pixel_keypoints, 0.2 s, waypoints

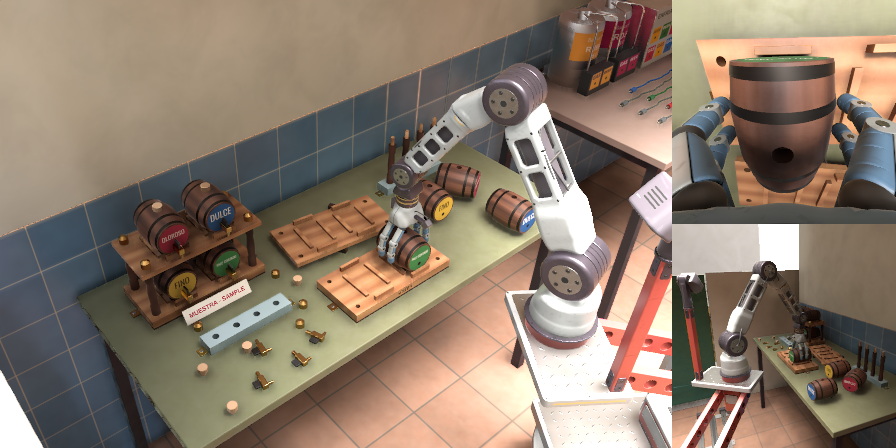R 188 58 1910, 1 78 63, -77 41 -49, 113, tips 18 -65 146, 18 64 146, -18 65 147, -18 -65 147. Base. Camera 1329, 0 -78 -63

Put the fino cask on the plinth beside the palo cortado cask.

R569472495582510494550538496t500502500i500498501m500499501r500502500 B500500500
